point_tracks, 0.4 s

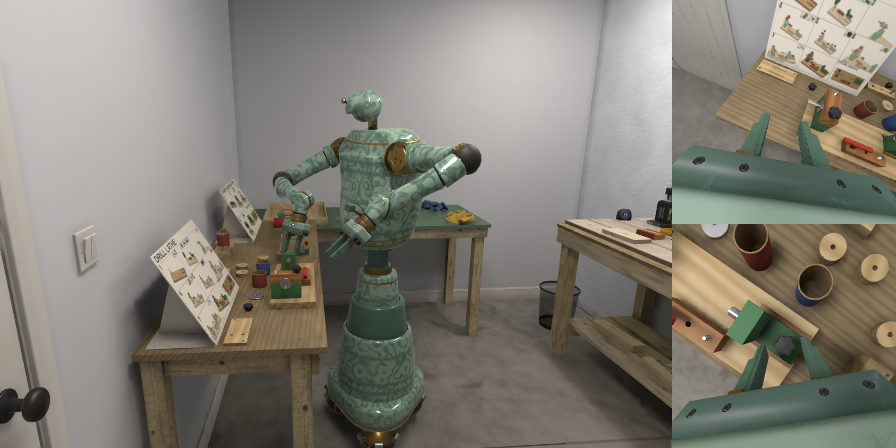R -183 108 1746, -24 97 0, -77 -19 61, 46. L -11 92 1336, -74 68 -4, -27 -24 93, 40. Base. Camera 619, -1 -97 -24
0: (296.5, 220.9, 1.745)
1: (295.2, 252.0, 1.725)
2: (283.5, 248.1, 1.766)
10: (360.2, 226.7, 1.341)
11: (328.9, 250.2, 1.364)
12: (334.1, 256.2, 1.308)
base: (0.000, 0.000, 0.000)

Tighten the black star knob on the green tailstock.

0: (290.2, 219.7, 1.724)
1: (295.6, 250.8, 1.726)
2: (281.6, 247.8, 1.760)
